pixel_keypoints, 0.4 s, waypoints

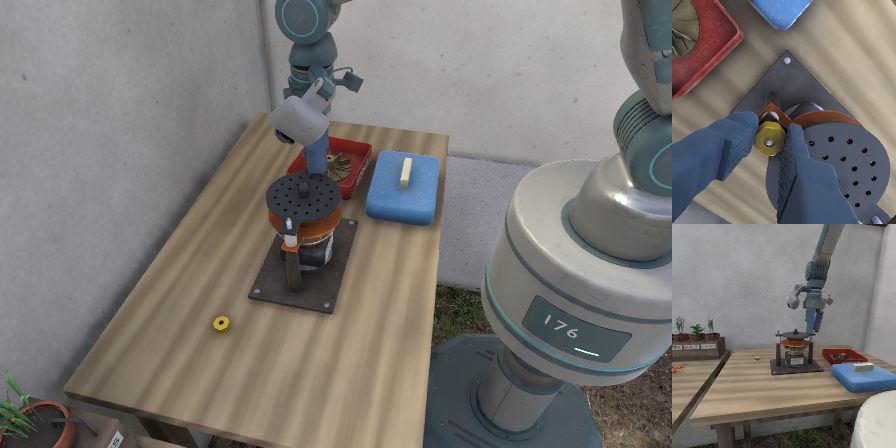R -33 -103 758, 1 76 66, 23 63 -74, 24. Base. Camera 620, 0 -72 -69

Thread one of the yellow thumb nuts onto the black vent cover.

R473312503478405490470412517 B500500500
